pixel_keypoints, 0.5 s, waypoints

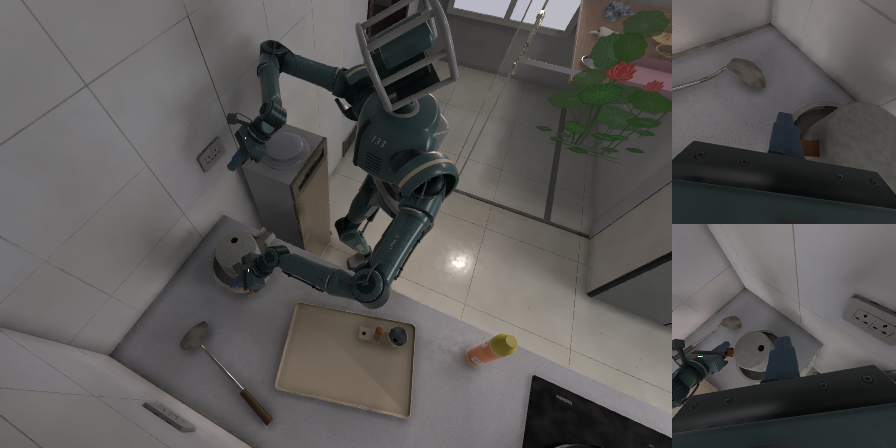R -319 -178 962, -68 63 37, -45 -76 47, 0. L -328 194 1010, -75 48 46, -22 -83 51, 0. Base. Camera 1101, 0 -52 -85

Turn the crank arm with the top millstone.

R419370501 L430552516407582505409589506 B500500500
